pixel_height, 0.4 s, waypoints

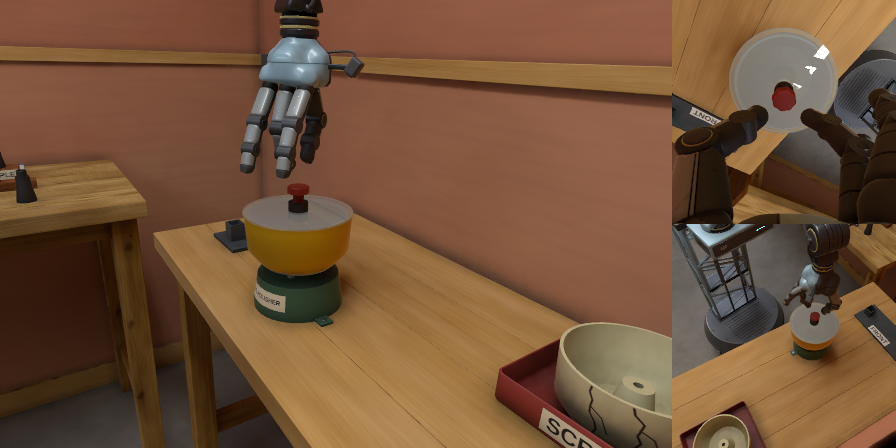R -57 151 745, -1 100 -1, -41 -1 -91, 37, tips 0 -30 175, 30 100 173, 0 30 178, -30 101 174. Camera 420, 1 34 94, 100 -3 0

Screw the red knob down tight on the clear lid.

R297131304500500500537t500479501i500522486m500519500r500522484
